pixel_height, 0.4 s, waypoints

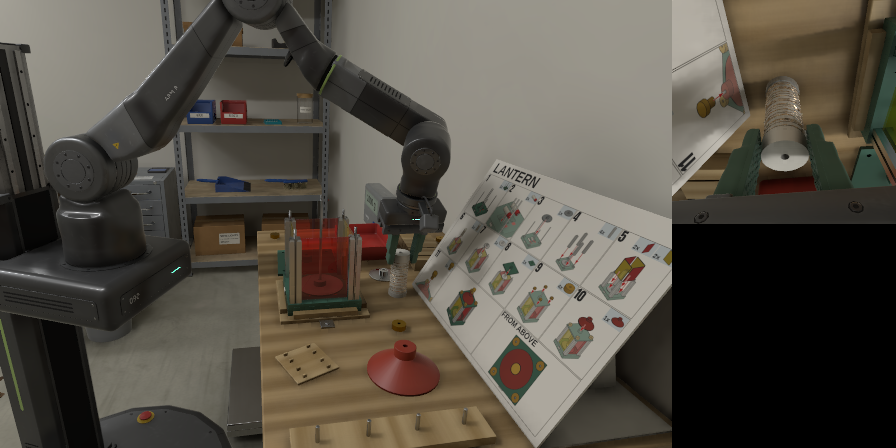R 136 321 759, -6 95 31, -98 0 -18, 35. Base. Camera 406, 1 32 95, 100 -3 0

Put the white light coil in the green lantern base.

R401231135500500500490 B500500500
